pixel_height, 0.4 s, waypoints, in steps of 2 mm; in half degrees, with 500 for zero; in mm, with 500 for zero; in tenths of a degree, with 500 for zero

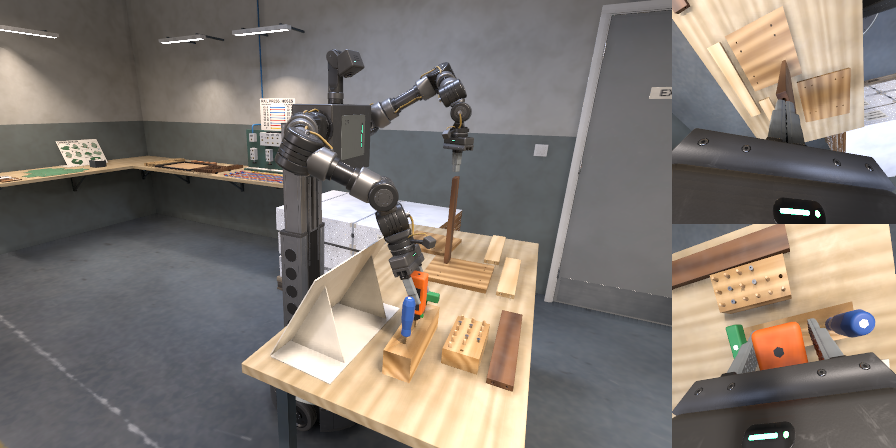R 224 466 869, 37 91 -22, -51 0 -86, 64. L 466 223 1431, 1 100 -1, -45 1 89, 0. Base. Camera 636, 0 30 95, 100 -1 0

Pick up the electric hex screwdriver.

R419294084 L455168206500500500505 B500500500
